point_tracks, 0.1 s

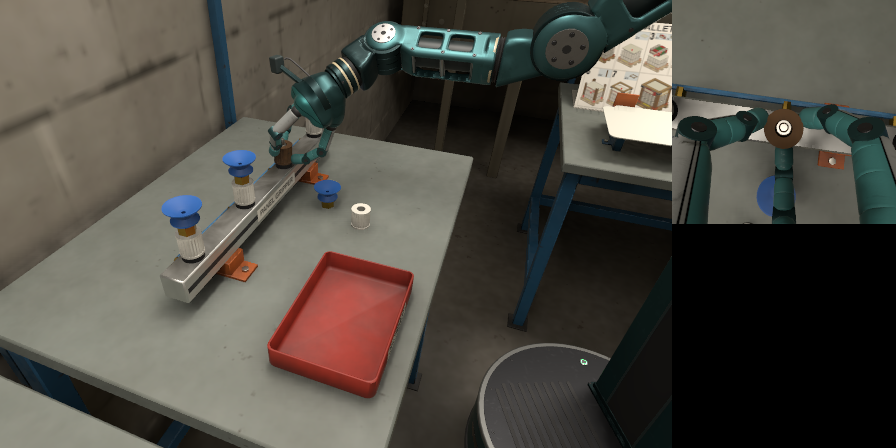R -91 -137 812, -56 58 59, 60 -21 77, 33, tips 0 -25 152, 21 12 152, -22 12 152. Camera 477, 1 -80 -59
0: (320.7, 97.9, 0.741)
1: (274.4, 148.3, 0.791)
2: (294.3, 146.0, 0.832)
3: (0.000, -0.025, 0.152)
4: (0.021, 0.012, 0.152)
5: (-0.022, 0.012, 0.152)

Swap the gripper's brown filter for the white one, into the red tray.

0: (320.5, 84.0, 0.726)
1: (276.3, 136.0, 0.782)
2: (290.9, 134.7, 0.811)
3: (0.000, -0.020, 0.150)
4: (0.015, 0.009, 0.149)
5: (-0.014, 0.008, 0.149)
